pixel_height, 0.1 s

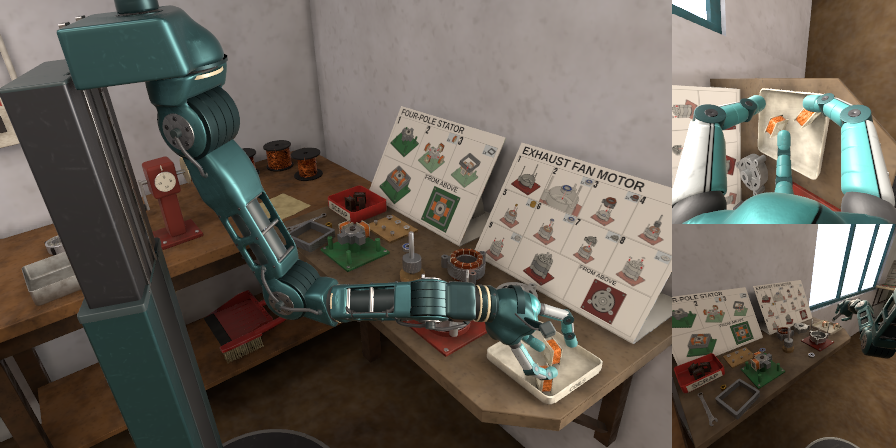R 312 643 646, 67 74 -2, -74 67 1, 52, tips 0 -34 153, 30 17 153, -29 17 153. Base. Camera 732, -5 49 87, 100 9 0

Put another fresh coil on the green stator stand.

R550354081500501500500t500500500i501500500m500500500
